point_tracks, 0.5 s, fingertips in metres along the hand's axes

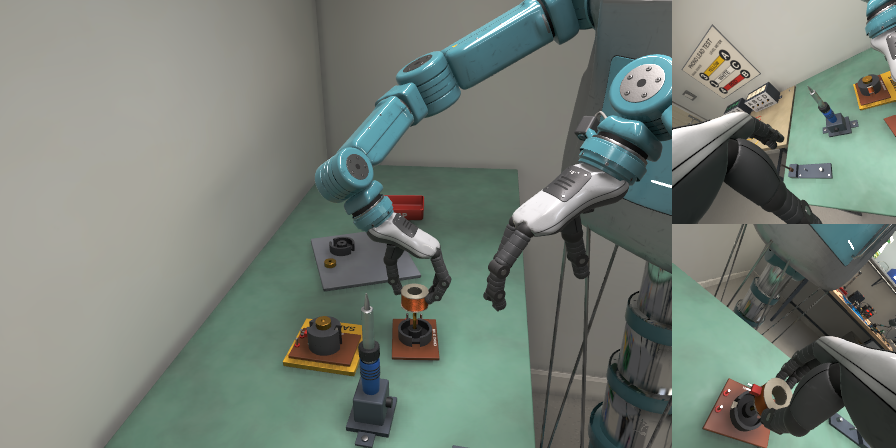R 128 106 868, 7 89 44, 93 10 -35, 38, tips 15 19 124, 21 72 125, 4 72 125. L 230 65 610, 7 90 44, 94 -20 27, 96, tips 15 12 123, 21 -106 124, 4 -106 125. Base. Camera 587, -7 -90 -44
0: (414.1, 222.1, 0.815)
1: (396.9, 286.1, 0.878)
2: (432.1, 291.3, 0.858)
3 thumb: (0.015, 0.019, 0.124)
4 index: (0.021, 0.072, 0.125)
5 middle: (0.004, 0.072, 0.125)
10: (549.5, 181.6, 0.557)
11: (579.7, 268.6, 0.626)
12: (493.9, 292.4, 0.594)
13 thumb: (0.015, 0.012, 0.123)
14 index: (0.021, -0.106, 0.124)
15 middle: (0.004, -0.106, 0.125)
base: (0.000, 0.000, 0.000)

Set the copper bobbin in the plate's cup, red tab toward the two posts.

0: (414.4, 225.6, 0.817)
1: (401.6, 290.0, 0.878)
2: (427.6, 293.9, 0.863)
3 thumb: (0.016, 0.037, 0.121)
4 index: (0.020, 0.061, 0.123)
5 middle: (0.004, 0.065, 0.123)
10: (549.3, 181.2, 0.558)
11: (579.6, 268.2, 0.626)
12: (493.8, 292.0, 0.594)
